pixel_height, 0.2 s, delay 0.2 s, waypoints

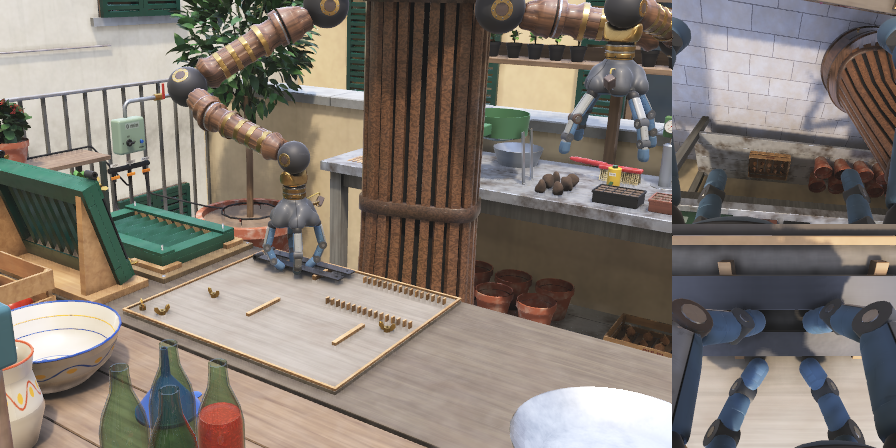R -101 697 1816, 0 100 0, 17 0 -99, 53, tips 0 -37 179, 37 0 179, 0 36 178, -36 0 179. L 593 324 1583, 0 100 0, -95 0 -31, 195, tips 0 110 179, 110 0 179, 0 -110 179, -110 0 179. Base. Camera 728, 0 31 95, 100 -1 0

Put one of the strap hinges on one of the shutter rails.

R293262031500500501501t500500500i500500500m500500500r500500500 L608142404500501501500 B500500500
